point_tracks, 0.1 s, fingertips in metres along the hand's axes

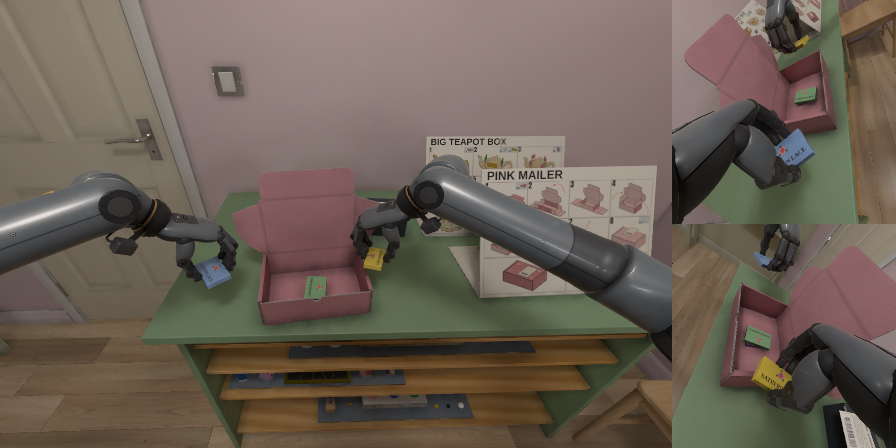R 81 64 604, 0 81 59, -93 -22 30, 33, tips 17 17 124, 25 65 125, 6 67 124, -14 64 120. L -249 89 557, 0 82 57, -81 33 -48, 42, tips 17 -17 124, 26 -76 125, 6 -75 124, -15 -73 121. Base. Camera 1321, 0 -82 -57
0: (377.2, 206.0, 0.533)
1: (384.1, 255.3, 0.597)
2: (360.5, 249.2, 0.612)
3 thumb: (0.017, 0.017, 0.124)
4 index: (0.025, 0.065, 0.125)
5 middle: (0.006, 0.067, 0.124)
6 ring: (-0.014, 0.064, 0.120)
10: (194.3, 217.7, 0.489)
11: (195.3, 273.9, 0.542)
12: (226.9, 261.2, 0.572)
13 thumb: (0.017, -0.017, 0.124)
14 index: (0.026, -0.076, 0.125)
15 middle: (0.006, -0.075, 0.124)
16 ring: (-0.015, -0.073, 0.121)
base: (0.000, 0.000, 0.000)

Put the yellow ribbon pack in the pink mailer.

0: (351.0, 209.0, 0.531)
1: (357.3, 256.0, 0.600)
2: (340.3, 252.8, 0.607)
3 thumb: (0.018, 0.024, 0.123)
4 index: (0.024, 0.058, 0.123)
5 middle: (0.006, 0.066, 0.123)
6 ring: (-0.014, 0.064, 0.121)
10: (194.0, 217.7, 0.490)
11: (199.1, 272.4, 0.546)
12: (223.1, 262.8, 0.569)
13 thumb: (0.019, -0.027, 0.122)
14 index: (0.026, -0.070, 0.124)
15 middle: (0.006, -0.071, 0.124)
16 ring: (-0.015, -0.071, 0.121)
